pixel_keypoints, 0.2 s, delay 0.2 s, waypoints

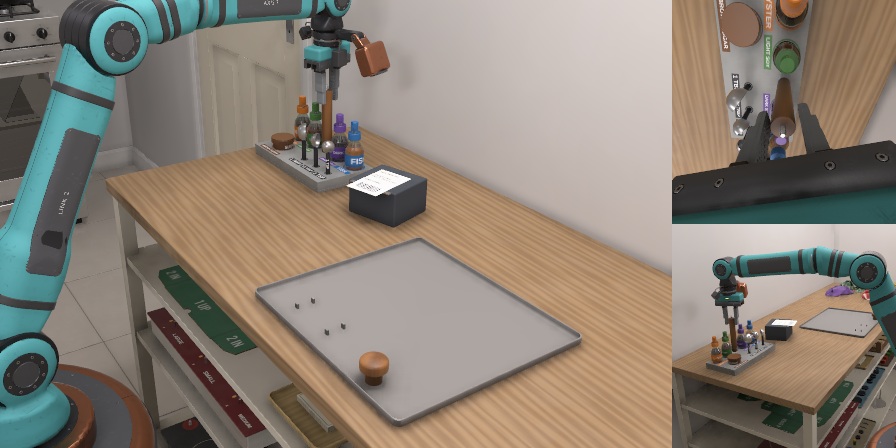R -20 -294 1775, -1 90 44, 63 -33 70, 33. Base. Camera 680, 0 -90 -44

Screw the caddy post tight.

R491231499494314498487304502 B500500500
